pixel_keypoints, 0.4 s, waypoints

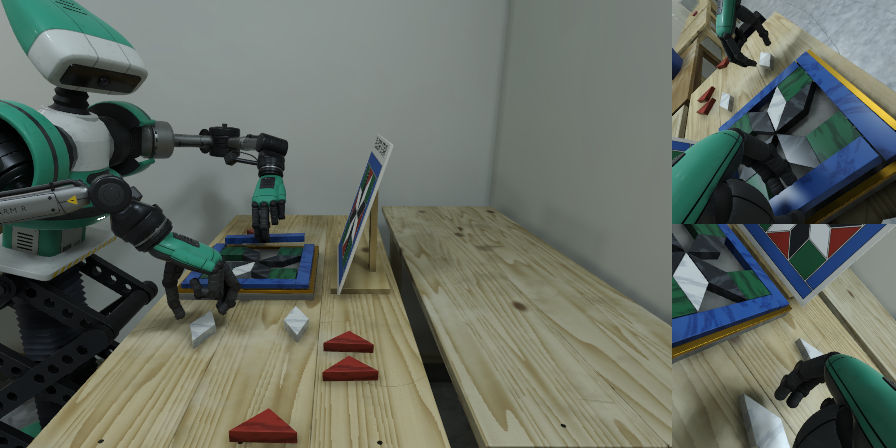R -214 132 678, -1 96 27, 93 -10 37, 48, tips 15 15 124, 24 78 125, 7 79 125, -10 40 66, -21 39 59. L -168 23 1011, 3 96 28, 1 -28 96, 20, tips 15 -30 124, 23 -65 125, 6 -65 125, -10 -42 56, -22 -41 51. Base. Camera 1155, 0 -96 -27

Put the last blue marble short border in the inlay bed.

R360534508t500500500i500500500m500500500r500500499l500500500 L423446502428516495426522510t501486496i499506498m500506498r500500500l501501501 B500500500
